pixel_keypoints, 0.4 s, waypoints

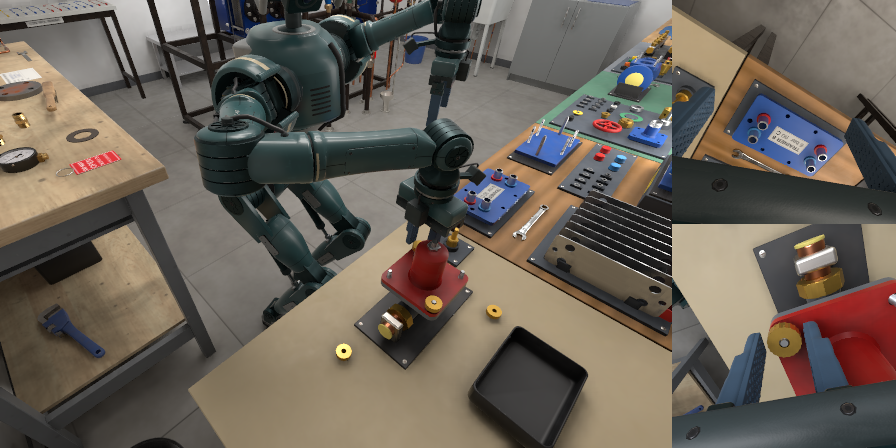R 159 37 644, -1 73 68, 62 54 -57, 33. L 234 -260 788, -1 74 67, 43 -60 67, 110. Base. Camera 1354, 1 -74 -67

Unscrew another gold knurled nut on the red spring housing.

R596451501585514505581542494 L612247500
